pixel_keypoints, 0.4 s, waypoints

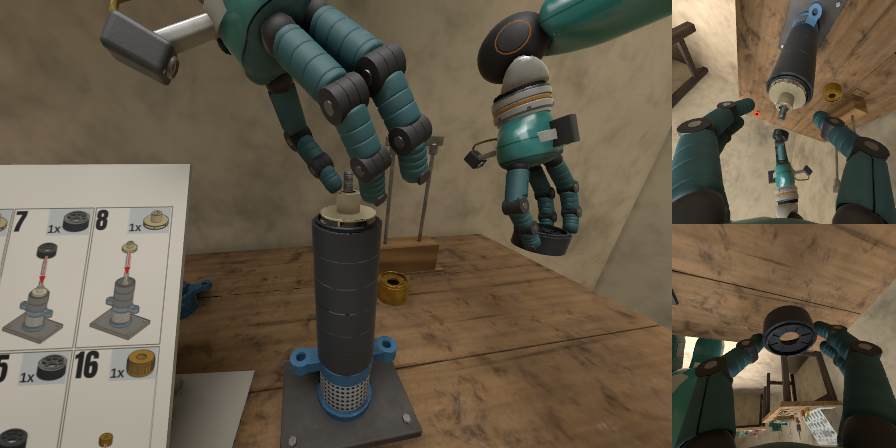R 272 9 296, 21 98 5, 88 -22 42, 56, tips 0 -29 148, 12 40 150, -12 49 147. L 11 -38 176, 50 79 35, -41 -13 90, 71, tips 0 42 145, 12 -40 147, -12 -54 147. Base. Head -10 20. Camera 281, 0 -94 -35

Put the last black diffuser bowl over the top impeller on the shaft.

R665288336659454343700444297t500508498i500489499m500500500 L371089470456348506507288508t500504500i500496500m500507500 B500500500 E500500
